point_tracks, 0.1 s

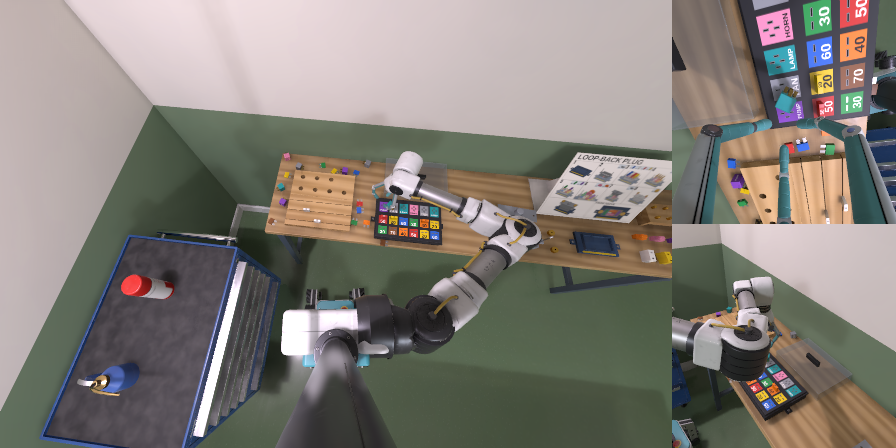R 209 -111 1101, -10 27 96, -73 63 -26, 43, tips 0 -28 200, 25 15 200, -24 14 199. Base. Camera 1079, 0 -36 -93
0: (391.0, 186.7, 0.986)
1: (387.3, 193.5, 1.109)
2: (377.5, 202.2, 1.093)
3: (0.000, -0.028, 0.200)
4: (0.025, 0.015, 0.200)
5: (-0.024, 0.014, 0.199)
base: (0.000, 0.000, 0.000)

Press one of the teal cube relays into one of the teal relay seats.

0: (399.6, 191.7, 0.993)
1: (393.0, 197.0, 1.117)
2: (380.7, 201.0, 1.100)
4: (0.025, 0.014, 0.200)
5: (-0.023, 0.013, 0.199)
